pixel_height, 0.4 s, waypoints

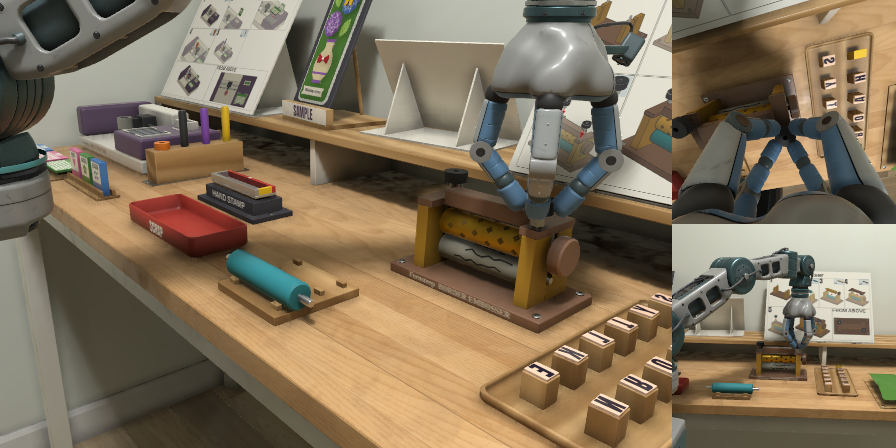R 193 157 552, 0 100 0, -31 0 -95, 20, tips 0 -20 156, 22 0 157, 0 20 156, -17 0 155. Base. Camera 280, 0 32 95, 100 -1 0

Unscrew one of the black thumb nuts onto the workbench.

R538192127500454500485t500510495i479500489m500482490r516500492
